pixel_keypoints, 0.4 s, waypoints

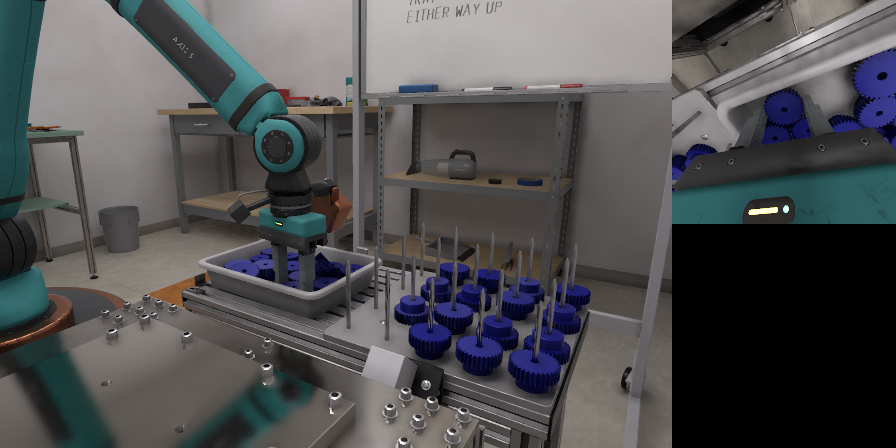R -67 98 726, 1 97 25, -71 -17 68, 50. Camera 300, -1 -97 -25

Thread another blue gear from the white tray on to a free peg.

R454451489469568494445555486
